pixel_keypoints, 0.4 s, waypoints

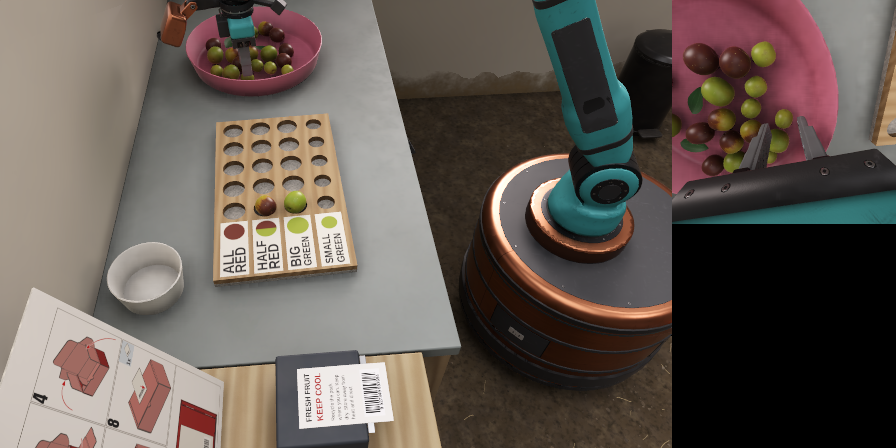R -197 -349 1161, 0 64 76, 25 74 -62, 37. Camera 721, 0 -64 -77

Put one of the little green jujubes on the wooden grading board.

R404202518408266517412288517
